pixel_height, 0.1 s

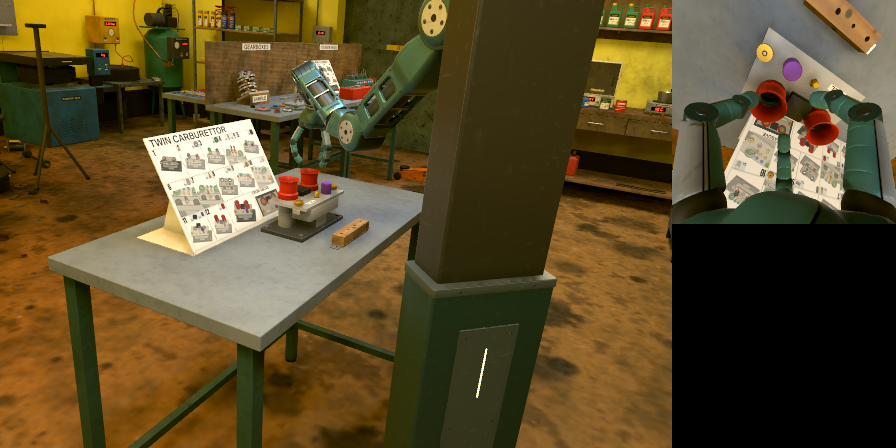R -36 356 1478, 0 100 1, -45 1 -89, 68, tips 0 -42 153, 37 21 152, -36 21 152. Base. Camera 545, 2 35 94, 100 -7 0

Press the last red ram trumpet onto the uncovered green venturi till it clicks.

R322154212499488500499t500500500i500500500m501500500 B500500500
